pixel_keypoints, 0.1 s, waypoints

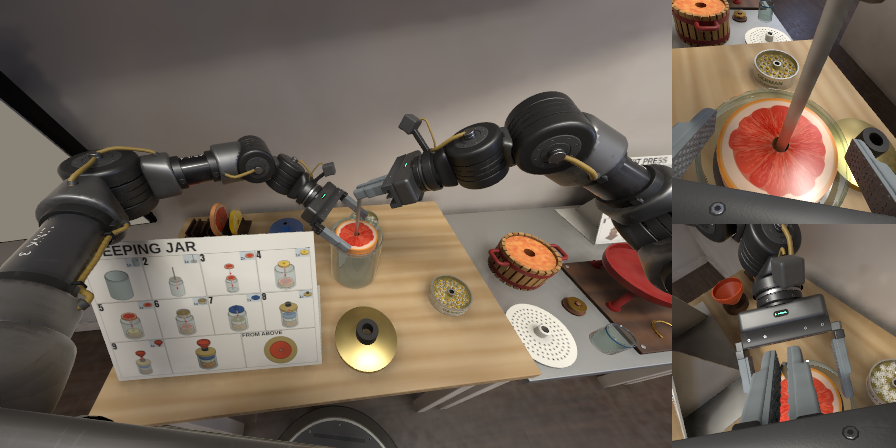R 53 -67 483, -75 16 64, 41 -64 65, 8. L 45 12 568, 79 61 10, -41 64 -64, 110. Base. Head 5 45. Camera 579, 0 -70 -71

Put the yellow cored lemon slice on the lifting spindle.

R572471619521491608524483594 L466444484495520480516465491 B500500500 E499500
